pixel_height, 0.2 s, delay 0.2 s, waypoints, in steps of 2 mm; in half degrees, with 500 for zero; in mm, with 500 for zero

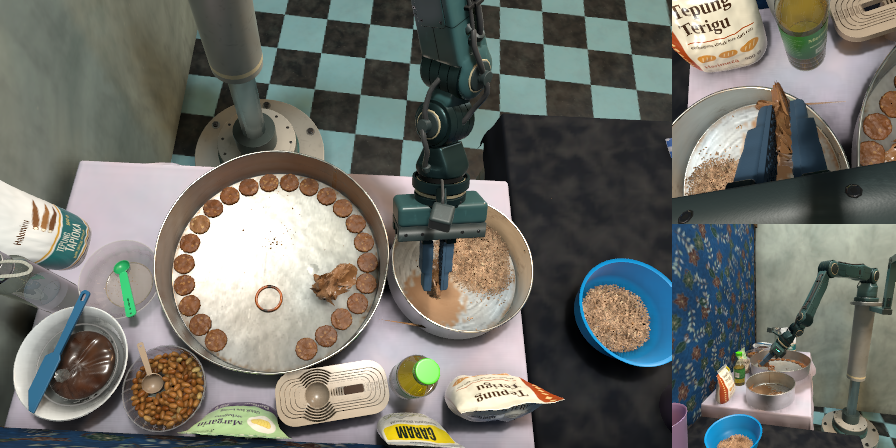R 147 627 172, 5 73 -68, -100 1 -6, 11. Camera 1262, 2 93 38, 100 -2 0

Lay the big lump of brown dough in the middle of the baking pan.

R375264317503513500499
